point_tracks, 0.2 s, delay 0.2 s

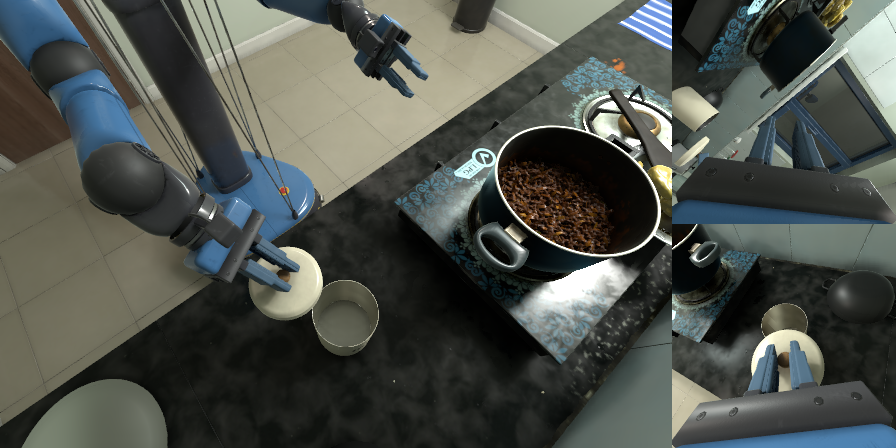R -74 72 460, 67 54 51, -35 84 -42, 19. L 136 -252 579, 52 79 -33, 54 -60 -59, 26. Camera 1510, -1 -46 -89
0: (209.0, 229.3, 0.398)
1: (288.4, 261.8, 0.468)
2: (276.7, 287.0, 0.452)
10: (373.5, 40.6, 0.619)
11: (420.4, 69.5, 0.566)
12: (402.8, 92.0, 0.593)

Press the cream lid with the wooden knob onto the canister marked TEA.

0: (231.8, 239.4, 0.405)
1: (303.8, 276.7, 0.470)
2: (298.1, 289.6, 0.462)
10: (373.8, 40.8, 0.619)
11: (420.7, 69.8, 0.566)
12: (403.1, 92.3, 0.593)
